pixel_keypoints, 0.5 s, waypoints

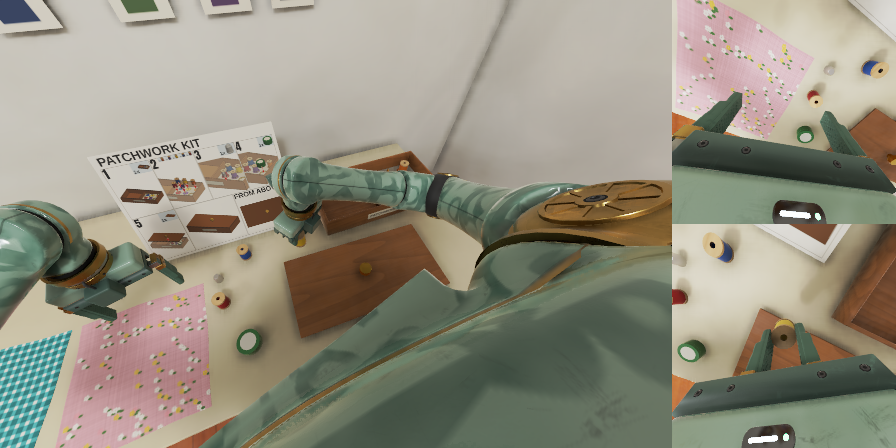R -94 27 560, -15 49 86, 52 -69 49, 31. L -369 138 434, 0 58 81, 81 -48 34, 110. Base. Head -36 54. Camera 591, 0 -58 -81

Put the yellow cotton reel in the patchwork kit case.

R517409667504457656516447633 L255566500 B500500500
